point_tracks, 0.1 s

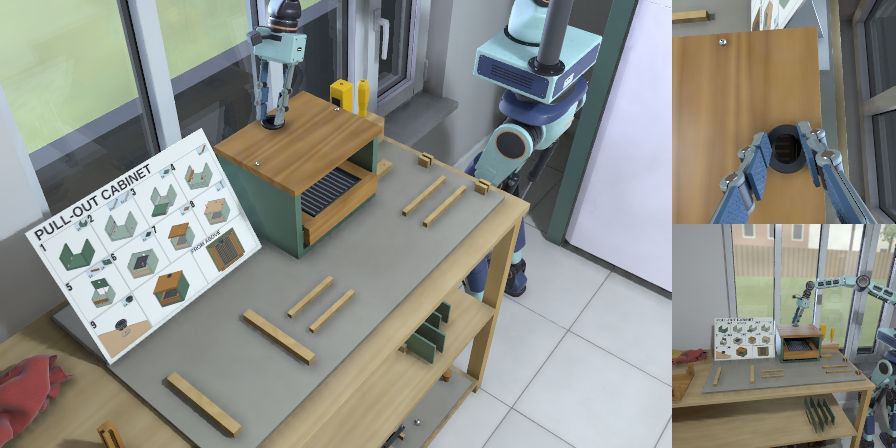R -146 -251 1543, -17 91 38, -89 -30 33, 34. Base. Camera 1119, 0 -73 -68
0: (277.1, 58.2, 1.498)
1: (280.3, 114.6, 1.534)
2: (259.8, 108.7, 1.552)
base: (0.000, 0.000, 0.000)

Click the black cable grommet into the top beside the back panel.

0: (276.5, 58.2, 1.497)
1: (280.4, 114.5, 1.534)
2: (259.8, 108.7, 1.552)
